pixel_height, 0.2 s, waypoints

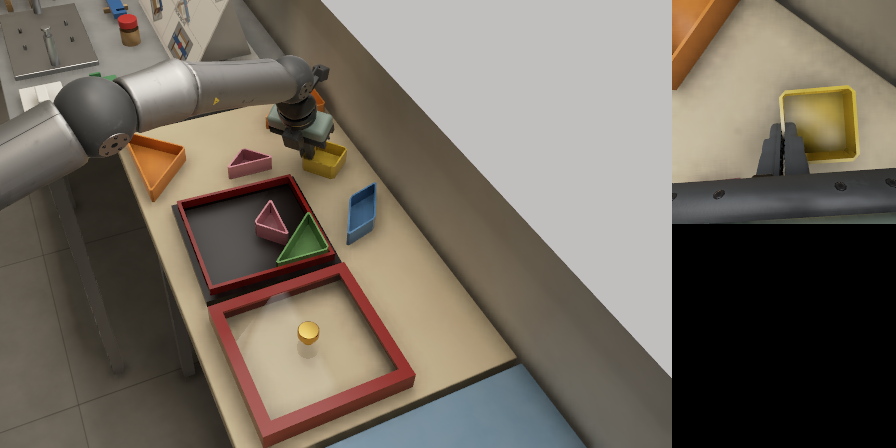R -15 828 1010, 13 94 32, 92 0 -40, 2. Camera 853, 4 71 70, 100 -5 0

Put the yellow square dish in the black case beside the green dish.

R306146038500500500498
